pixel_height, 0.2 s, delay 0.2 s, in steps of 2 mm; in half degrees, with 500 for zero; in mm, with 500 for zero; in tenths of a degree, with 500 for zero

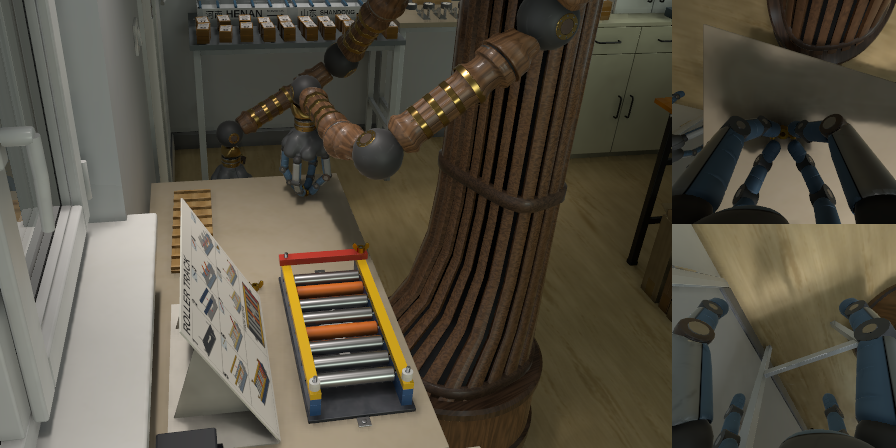R -295 1194 2042, 0 100 0, 55 0 -84, 195, tips 0 -110 179, 109 0 179, 0 109 179, -109 0 179. L -55 948 1775, 0 100 0, 94 0 -33, 23, tips 0 22 177, 20 0 177, 0 -21 177, -21 0 176. Base. Camera 1753, 2 51 86, 100 -3 0

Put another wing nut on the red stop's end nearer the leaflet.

R233213279i500500500m500500500r500500500 L304189399500500500507t500503502i504500503m500496503r496500503 B500500500
